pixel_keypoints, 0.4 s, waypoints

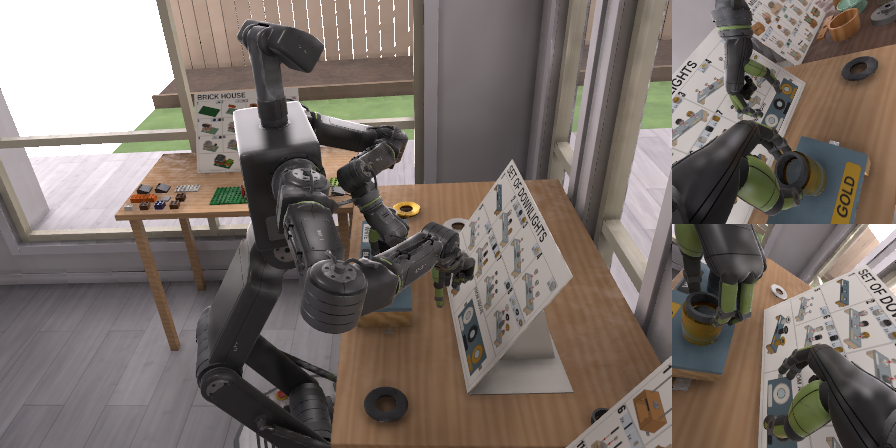R 241 148 1239, 7 85 52, 47 -49 74, 58, tips 15 10 125, 24 83 125, 7 83 125, -10 41 66, -22 39 60. L 125 92 1348, 9 84 53, -73 -31 61, 43, tips 16 -16 125, 24 -74 126, 6 -73 125, -10 -43 56, -22 -42 51. Base. Camera 1752, -8 -85 -52

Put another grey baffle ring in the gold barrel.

R609531500601615498613583502t500500500i500500500m500499500r500500500l500500499 L549492501539548504563565498t500507500i500492500m500491500r500500501l501501501 B500500500
